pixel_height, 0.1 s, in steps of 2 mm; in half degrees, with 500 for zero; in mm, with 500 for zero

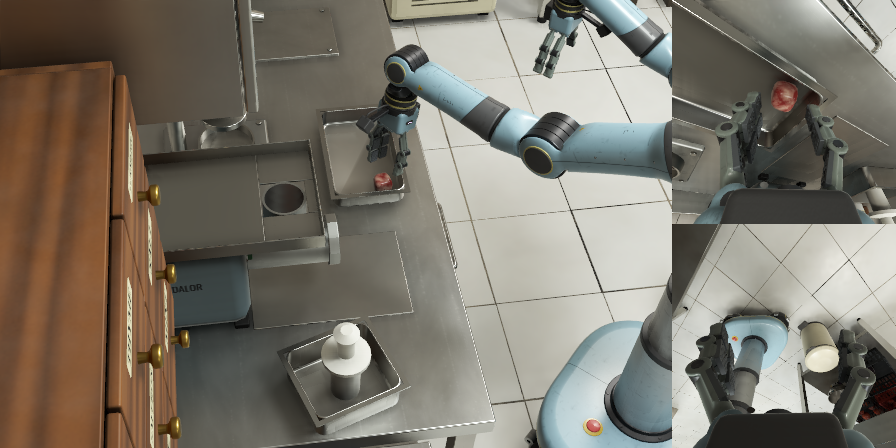R 505 1405 1670, 0 100 0, 61 0 79, 104. L 113 1405 1345, -12 98 -16, 65 -5 -76, 49. Camera 2333, 0 76 64, 100 -1 0

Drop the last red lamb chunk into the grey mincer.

R555059464 L384173451501499499500
